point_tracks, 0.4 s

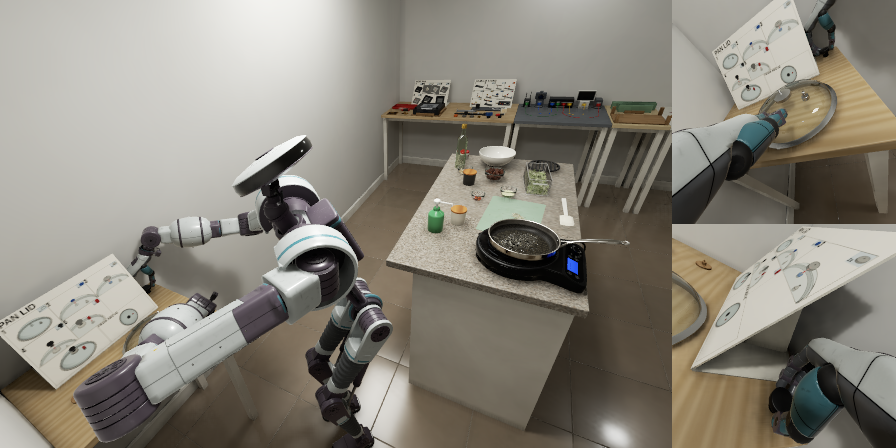R -902 297 1534, 10 84 54, -81 39 -44, 31, tips 21 31 153, 34 84 155, 9 81 154. L -539 458 1211, 10 84 54, 99 -4 -12, 35, tips 72 -128 91, 38 -177 120, 7 -190 125. Base. Camera 1861, -10 -84 -54
0: (133.2, 266.4, 1.469)
1: (150.1, 283.2, 1.545)
2: (138.4, 288.3, 1.522)
3: (0.021, 0.031, 0.153)
4: (0.034, 0.084, 0.155)
5: (0.009, 0.081, 0.154)
10: (179.4, 323.9, 1.147)
11: (197.7, 345.5, 1.208)
12: (183.8, 345.4, 1.215)
13: (0.072, -0.128, 0.091)
14: (0.038, -0.177, 0.120)
15: (0.007, -0.190, 0.125)
base: (0.000, 0.000, 0.000)

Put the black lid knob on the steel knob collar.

0: (132.6, 264.8, 1.465)
1: (147.9, 282.5, 1.538)
2: (139.6, 286.1, 1.521)
3: (0.025, 0.057, 0.145)
4: (0.032, 0.070, 0.151)
5: (0.009, 0.070, 0.149)
10: (179.3, 323.9, 1.147)
11: (197.7, 345.5, 1.208)
12: (183.8, 345.4, 1.215)
14: (0.038, -0.177, 0.119)
